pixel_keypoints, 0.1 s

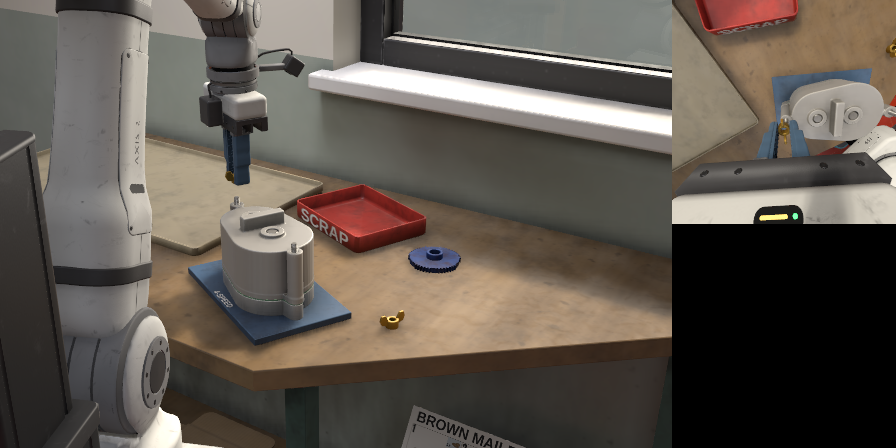R -137 -71 1215, 0 92 40, 50 35 -80, 15. Camera 573, 0 -92 -40

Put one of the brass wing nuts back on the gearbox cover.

R396314501398435496403442506
